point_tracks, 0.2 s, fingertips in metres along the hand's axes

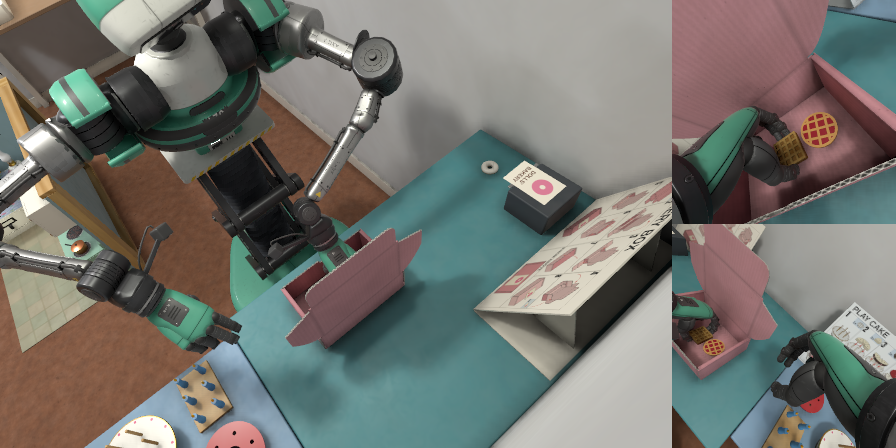R -206 187 760, 31 44 84, 82 33 -47, 32, tips 15 24 124, 23 70 125, 6 70 126, -10 40 66, -21 39 60. L 23 152 964, 18 56 81, -60 -59 54, 44, tips 15 -14 124, 23 -73 125, 7 -73 125, -10 -42 57, -22 -41 52. Camera 1633, -17 -55 -82
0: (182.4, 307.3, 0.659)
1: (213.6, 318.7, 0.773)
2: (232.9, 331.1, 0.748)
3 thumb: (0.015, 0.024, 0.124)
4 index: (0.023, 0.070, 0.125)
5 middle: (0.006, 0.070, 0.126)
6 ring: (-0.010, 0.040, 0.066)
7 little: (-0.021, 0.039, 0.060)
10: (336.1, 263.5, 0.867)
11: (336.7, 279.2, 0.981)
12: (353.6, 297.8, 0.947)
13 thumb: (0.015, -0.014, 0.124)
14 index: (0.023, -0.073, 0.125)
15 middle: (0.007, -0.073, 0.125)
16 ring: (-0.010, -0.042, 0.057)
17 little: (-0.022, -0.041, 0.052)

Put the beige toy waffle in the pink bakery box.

0: (182.7, 307.6, 0.660)
1: (213.7, 318.8, 0.773)
2: (233.2, 331.3, 0.748)
3 thumb: (0.014, 0.024, 0.124)
7 little: (-0.021, 0.039, 0.059)
10: (336.2, 263.7, 0.867)
11: (338.8, 281.6, 0.977)
12: (351.6, 295.7, 0.951)
13 thumb: (0.015, -0.020, 0.124)
14 index: (0.023, -0.070, 0.125)
15 middle: (0.007, -0.070, 0.125)
16 ring: (-0.011, -0.042, 0.057)
17 little: (-0.021, -0.040, 0.052)
